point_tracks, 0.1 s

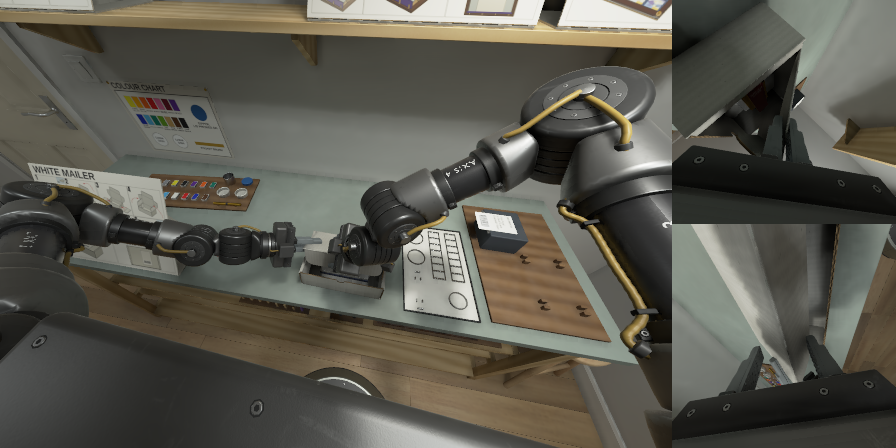R -2 76 596, -33 18 93, -18 95 -25, 60. L -54 56 628, 89 2 46, 18 -94 -30, 7. Base. Head 13 50. Camera 647, 0 -64 -77
0: (352.7, 247.9, 0.485)
1: (337.0, 236.8, 0.606)
2: (331.6, 266.6, 0.586)
10: (272.2, 243.8, 0.573)
11: (316.4, 238.5, 0.624)
12: (315.0, 247.2, 0.632)
base: (0.000, 0.000, 0.000)
head: (0.221, 0.880)

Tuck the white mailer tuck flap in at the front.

0: (352.2, 254.7, 0.495)
1: (336.8, 242.1, 0.616)
2: (331.4, 271.4, 0.597)
10: (272.2, 252.5, 0.580)
11: (316.0, 245.0, 0.629)
12: (315.1, 251.0, 0.637)
head: (0.219, 0.880)
